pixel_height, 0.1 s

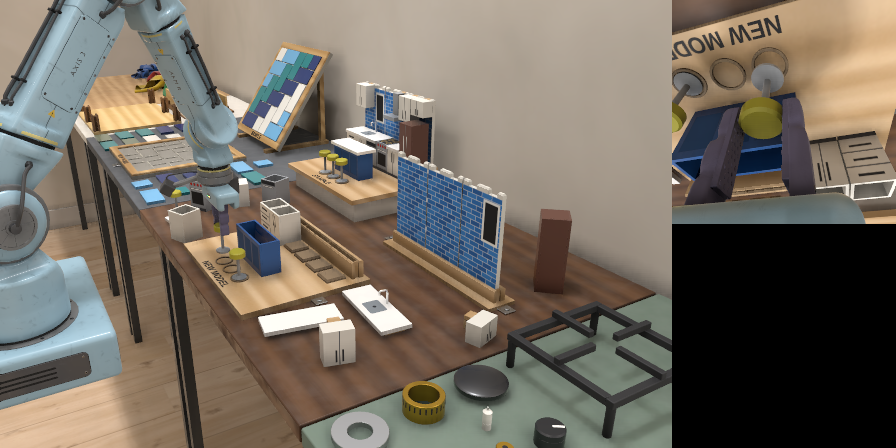R -244 478 1178, -1 100 0, -46 -1 89, 29. Base. Camera 568, -1 38 92, 100 2 0

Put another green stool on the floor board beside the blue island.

R218226083499499500494 B500500500
